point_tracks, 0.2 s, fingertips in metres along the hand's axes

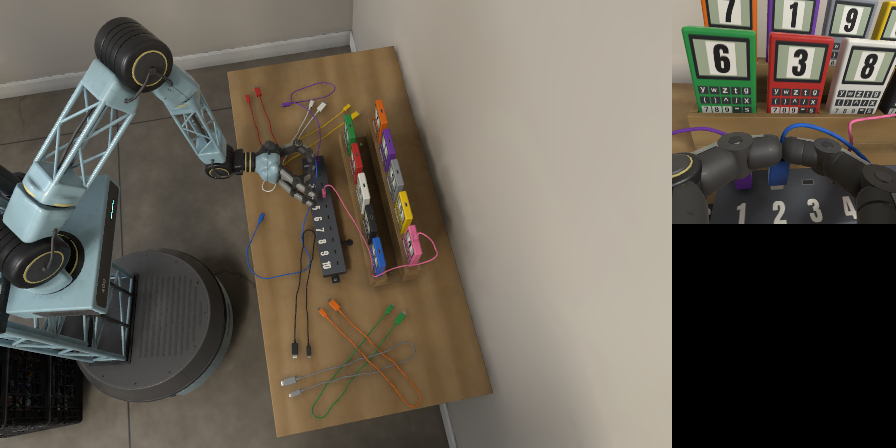R -65 -180 1472, 98 1 18, 6 92 -38, 0, tips 0 -13 158, 30 119 162, 0 7 160, -30 118 162. Base. Camera 1420, 0 -35 -94
0: (273.1, 161.8, 1.450)
1: (313.1, 160.2, 1.476)
2: (313.4, 166.0, 1.468)
3 thumb: (0.000, -0.013, 0.158)
4 index: (0.030, 0.119, 0.162)
5 middle: (0.000, 0.007, 0.160)
6 ring: (-0.030, 0.118, 0.162)
base: (0.000, 0.000, 0.000)

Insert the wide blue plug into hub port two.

0: (278.1, 162.1, 1.457)
1: (317.9, 160.6, 1.483)
2: (318.2, 166.4, 1.475)
3 thumb: (0.000, -0.011, 0.157)
5 middle: (0.000, 0.003, 0.158)
